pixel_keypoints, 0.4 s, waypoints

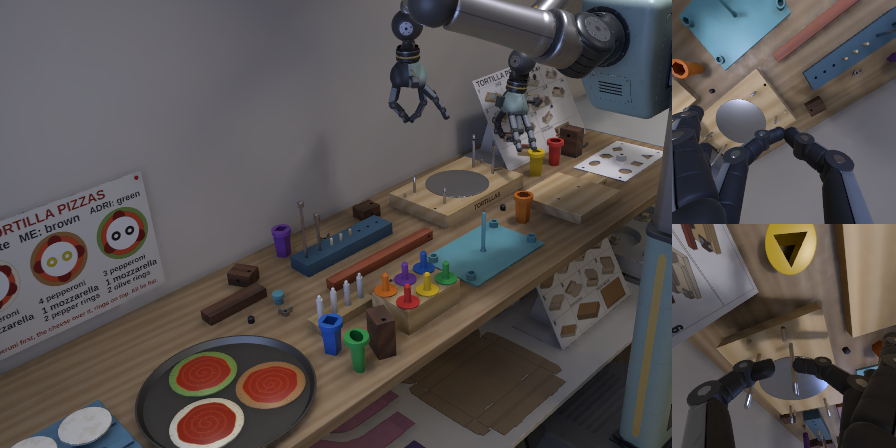R 498 -247 2117, -11 91 40, 40 41 -82, 18, tips 0 -19 129, 23 103 129, 0 17 131, -23 98 133. L 188 -276 1848, 7 88 48, -100 7 1, 0, tips 0 9 144, 23 -91 138, 0 -6 146, -23 -91 138. Base. Camera 949, -8 -88 -47

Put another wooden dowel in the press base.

R670351514657404515667412512t500500500i500500500m500500500r500505496 L571271500t500497499i500500500m500504498r500500500 B500500500
